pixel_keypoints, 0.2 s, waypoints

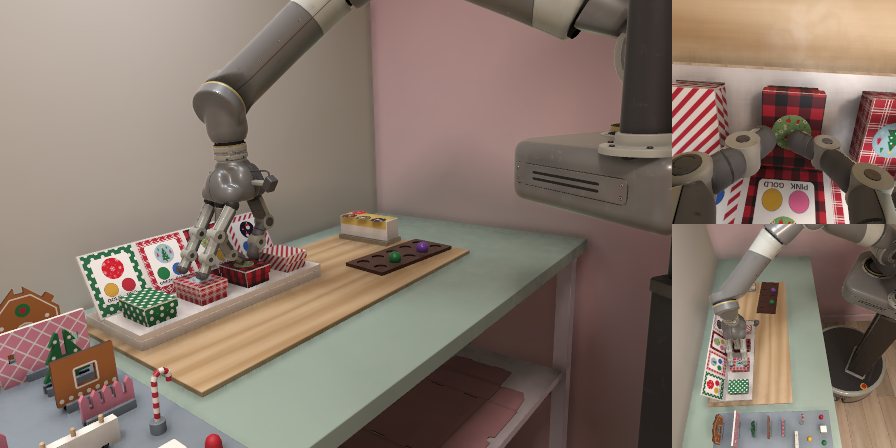R -171 53 1009, 9 96 28, -65 26 -71, 9, tips 0 -19 175, 30 116 164, 0 13 176, -30 115 165. Base. Camera 371, -5 -97 -24

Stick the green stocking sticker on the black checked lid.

R400448501414537499404543503t500500501i500501499m500503502r500501499 B500500500
